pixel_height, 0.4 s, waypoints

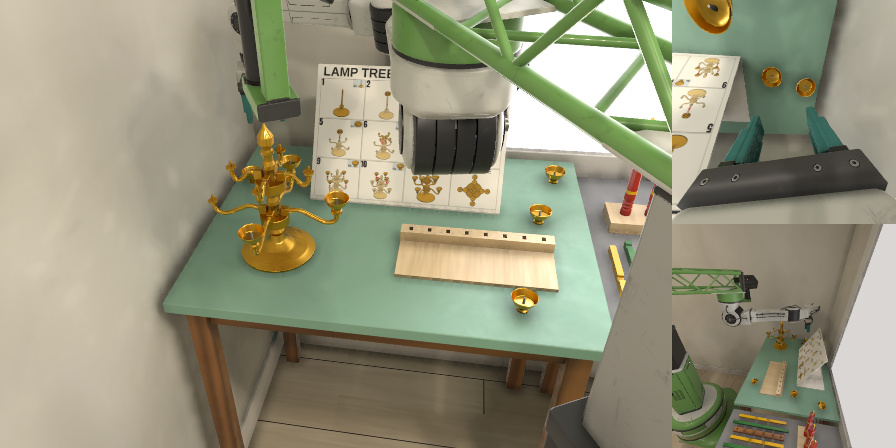R -178 583 1222, 1 99 11, -100 2 -3, 61. Base. Camera 765, -2 59 81, 100 4 0

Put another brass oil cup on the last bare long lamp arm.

R250159062510439505500 B500500500
